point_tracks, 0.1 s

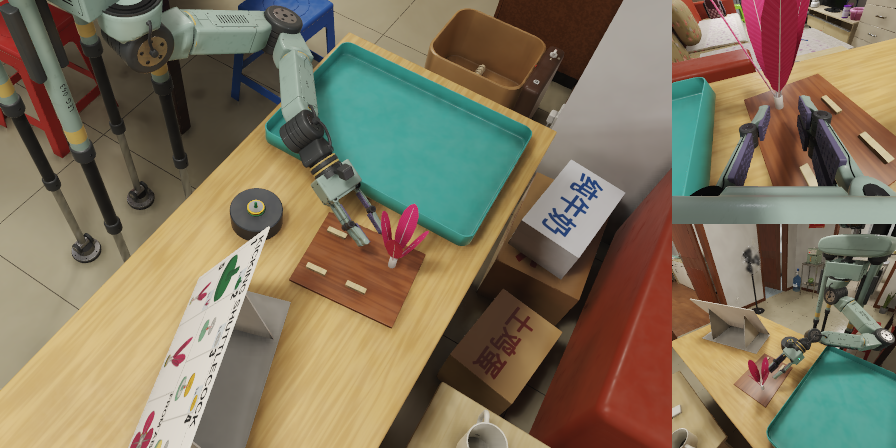R 68 15 1253, 56 83 3, -77 54 -33, 36. Base. Camera 1115, 8 -54 -84
0: (335.2, 181.6, 1.249)
1: (378.0, 222.8, 1.262)
2: (357.5, 237.4, 1.244)
base: (0.000, 0.000, 0.000)

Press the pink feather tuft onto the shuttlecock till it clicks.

0: (342.9, 192.0, 1.262)
1: (387.2, 231.1, 1.268)
2: (367.4, 246.2, 1.249)
